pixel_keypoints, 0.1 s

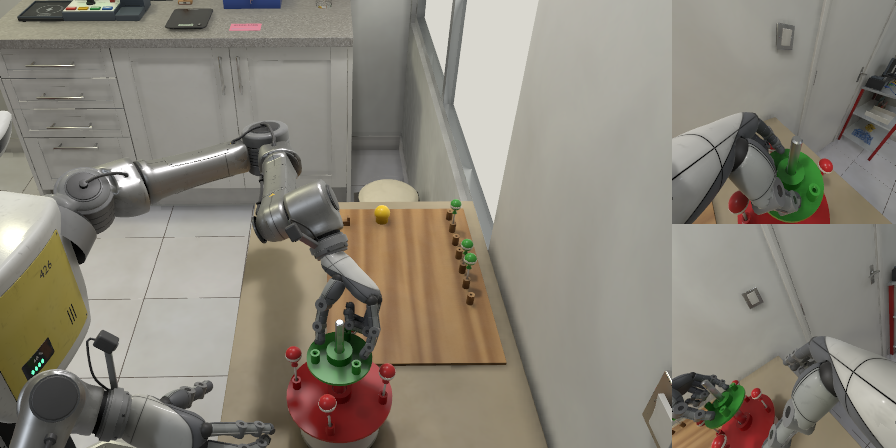R -142 256 848, 57 2 82, 73 44 -52, 104, tips 9 -10 133, 25 112 135, 7 113 135, -11 113 131. L 11 194 992, -24 97 5, -94 -24 25, 39, tips 12 -12 134, 16 -89 135, 7 -46 79, -11 -43 70. Base. Camera 986, 0 -78 -62

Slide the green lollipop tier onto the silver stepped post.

R329805500370734500427814500 L528536494497638492526651495t501491499i501508500m500500500r500500500 B500500500
